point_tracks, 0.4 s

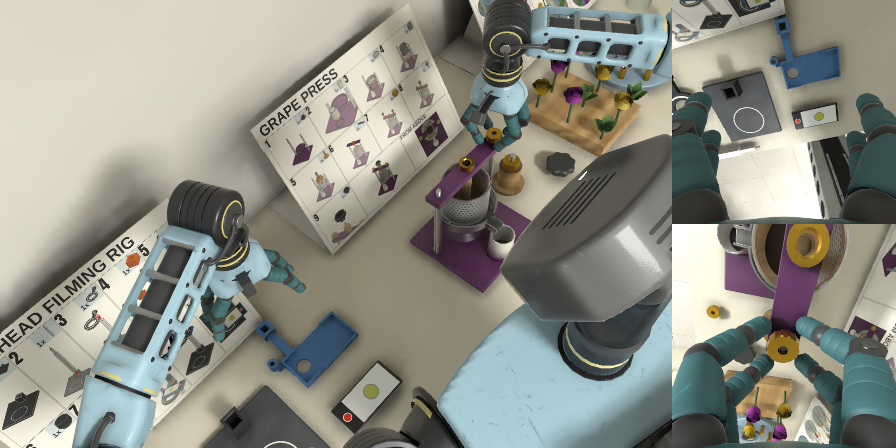R 273 -156 1042, 13 56 82, -84 -38 39, 19, tips 19 -18 131, 19 18 131, -19 17 131, -19 -17 131. L -119 110 871, 13 56 82, 85 -49 20, 112, tips 19 66 131, 19 -66 131, -19 -66 131, -19 66 131. Base. Camera 1014, -13 -55 -82
0: (499.3, 80.5, 0.944)
1: (503.4, 136.1, 1.035)
2: (482.2, 128.9, 1.050)
3: (0.019, -0.018, 0.131)
4: (0.019, 0.018, 0.131)
5: (-0.019, 0.017, 0.131)
6: (-0.019, -0.017, 0.131)
10: (229.7, 256.6, 0.772)
11: (291.9, 275.9, 0.884)
12: (211.9, 322.8, 0.858)
13: (0.019, 0.066, 0.131)
14: (0.019, -0.066, 0.131)
15: (-0.019, -0.066, 0.131)
16: (-0.019, 0.066, 0.131)
base: (0.000, 0.000, 0.000)

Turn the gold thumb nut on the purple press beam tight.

0: (499.8, 80.9, 0.944)
1: (499.7, 135.0, 1.038)
2: (486.8, 130.7, 1.047)
3: (0.019, -0.009, 0.131)
4: (0.019, 0.009, 0.131)
5: (-0.019, 0.007, 0.131)
6: (-0.019, -0.009, 0.131)
10: (229.7, 256.6, 0.772)
11: (292.0, 275.9, 0.883)
12: (212.0, 322.8, 0.858)
